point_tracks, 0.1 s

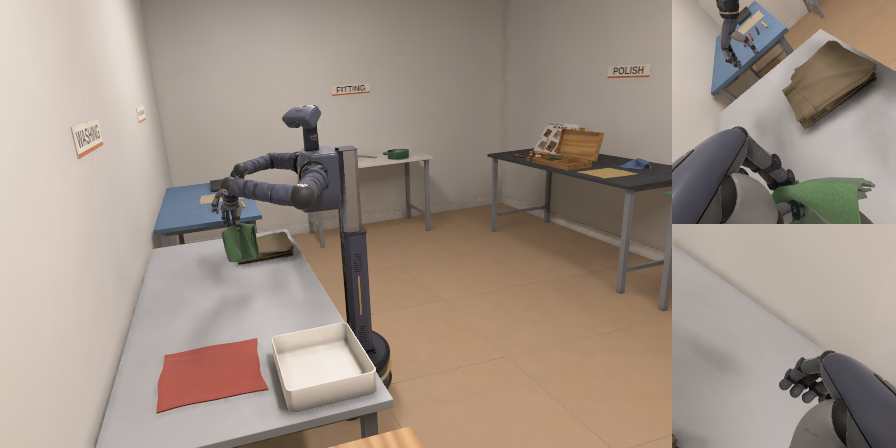R -573 -72 2512, 8 95 29, -98 13 -14, 65, tips 15 7 124, 21 87 125, 4 87 125, -13 87 121, -28 90 109. L -410 12 2017, 7 96 29, 29 25 -92, 5, tips 18 -30 125, 23 -51 126, 7 -50 126, -13 -48 121, -28 -49 109. Base. Camera 835, -8 -95 -29
0: (220.8, 186.5, 2.478)
1: (232.5, 208.2, 2.518)
2: (215.9, 210.2, 2.506)
3: (0.015, 0.007, 0.124)
4: (0.021, 0.087, 0.125)
5: (0.004, 0.087, 0.125)
6: (-0.013, 0.087, 0.121)
7: (-0.028, 0.090, 0.109)
10: (232.5, 197.9, 1.983)
11: (236.7, 226.7, 2.006)
12: (236.1, 225.1, 2.028)
13: (0.018, -0.030, 0.125)
14: (0.023, -0.051, 0.126)
15: (0.007, -0.050, 0.126)
16: (-0.013, -0.048, 0.121)
17: (-0.028, -0.049, 0.109)
base: (0.000, 0.000, 0.000)

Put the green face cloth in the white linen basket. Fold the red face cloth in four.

0: (220.8, 186.5, 2.477)
1: (232.5, 208.2, 2.518)
2: (215.8, 210.2, 2.506)
10: (232.5, 197.9, 1.982)
11: (236.6, 226.6, 2.007)
12: (236.1, 225.3, 2.026)
13: (0.019, -0.065, 0.110)
14: (0.019, -0.030, 0.116)
15: (0.005, -0.040, 0.121)
16: (-0.013, -0.047, 0.121)
base: (0.000, 0.000, 0.030)
